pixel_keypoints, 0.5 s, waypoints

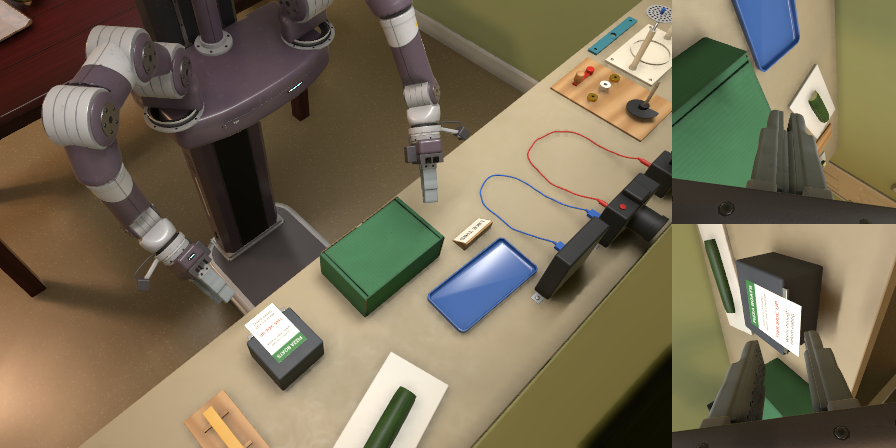R -232 145 1112, 66 70 30, -54 15 83, 34. L 206 -59 1188, 10 99 11, 5 11 -99, 4. Base. Camera 1985, -1 -56 -83

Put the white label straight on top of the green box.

R380589532428642528420638537 L588376500594459497591458503 B500500500
